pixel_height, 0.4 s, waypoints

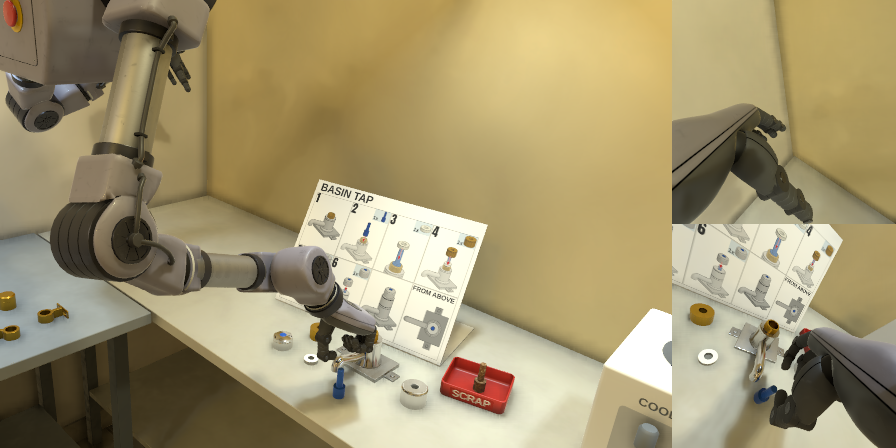R 59 588 888, 0 100 0, 84 0 54, 16, tips 15 25 109, 23 68 109, 5 43 74, -11 40 66, -27 38 59. L -391 244 1632, 44 87 23, 30 10 -95, 96, tips 15 12 123, 26 -105 124, 5 -106 125, -16 -106 122, -40 -102 103. Base. Camera 671, 3 36 93, 100 -8 0

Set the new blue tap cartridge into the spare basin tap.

R342360074500500500498t500501500i500499501m500500500r500500499l500500500 L184081427 B500500500
